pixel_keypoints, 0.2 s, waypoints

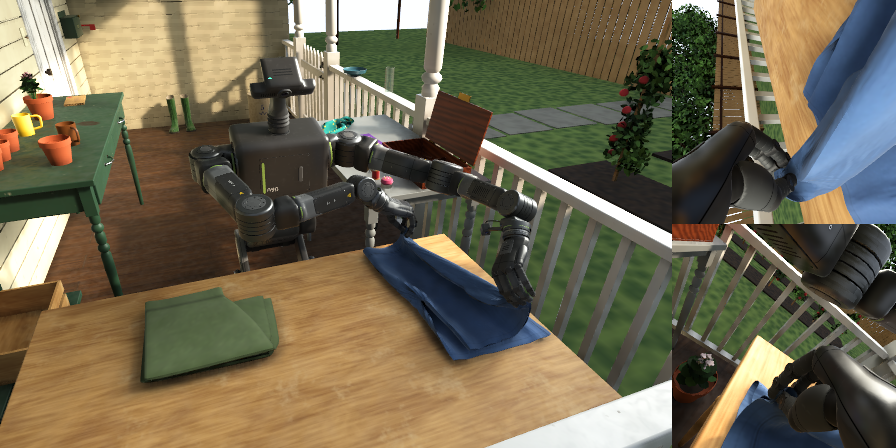R 200 21 1330, 19 82 54, 94 -32 14, 0, tips 15 54 119, 28 55 125, 2 59 126, -13 52 122, -28 52 109. L 424 173 1002, 39 92 -7, 80 -30 52, 0, tips 18 -45 122, 22 -58 126, 4 -55 125, -12 -50 122, -27 -52 109. Base. Camera 756, 0 -87 -50

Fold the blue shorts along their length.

R555455493557506494563503494t505523485i492482491m503487494r500499499l500500500 L655531484679601485673606484t499488494i498513495m501504498r500500500l500500500 B500500500
